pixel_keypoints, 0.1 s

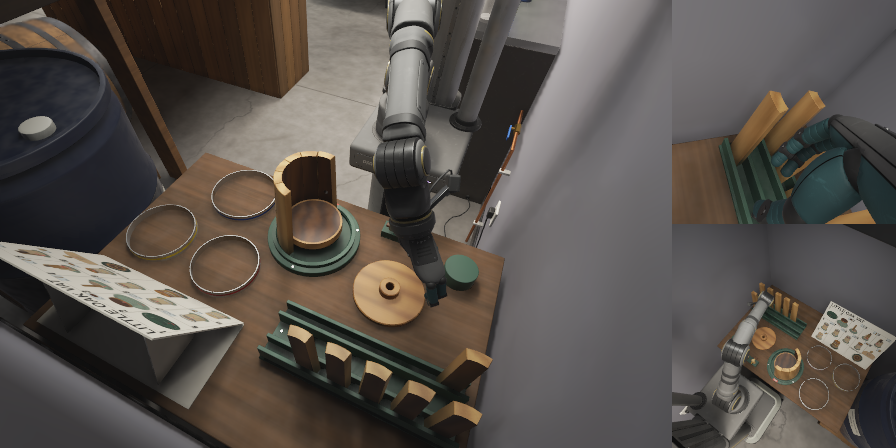R 152 95 598, 16 49 86, 19 84 -51, 32, tips 12 17 104, 20 61 105, 6 61 105. Base. Camera 1557, 2 -63 -78

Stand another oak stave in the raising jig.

R632604422629625426627679417t500499500
